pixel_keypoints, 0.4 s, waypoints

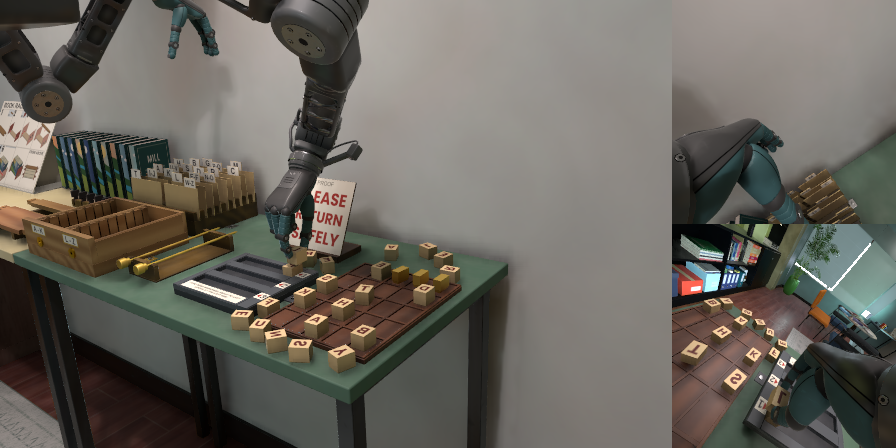R -71 42 1058, 6 95 31, -60 28 -75, 13, tips 15 27 124, 15 66 125, 7 45 63, -10 42 56. L -319 -385 1326, 6 95 31, -63 27 -73, 96, tips 15 12 123, 21 -106 124, 4 -106 125, -13 -107 122. Camera 1235, -6 -95 -31

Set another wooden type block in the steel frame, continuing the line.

R439436524448529518441533528t501510497i501490498m500500500r500500500 L351157500336245500378240500
